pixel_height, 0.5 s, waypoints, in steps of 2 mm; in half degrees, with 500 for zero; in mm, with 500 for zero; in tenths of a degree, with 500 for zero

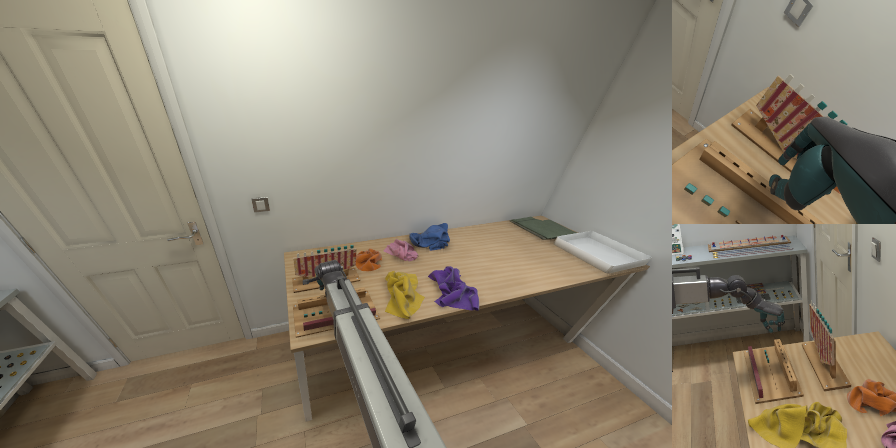R -67 738 709, -2 100 7, -24 -8 97, 3, tips 16 32 122, 16 64 122, 7 36 87, -9 32 78, -18 32 70. Base. Camera 1694, 0 51 86, 100 0 0

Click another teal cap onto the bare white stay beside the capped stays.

R320304437499500500501t500500500i500500500m500500500r500500500l500500500 B500500500
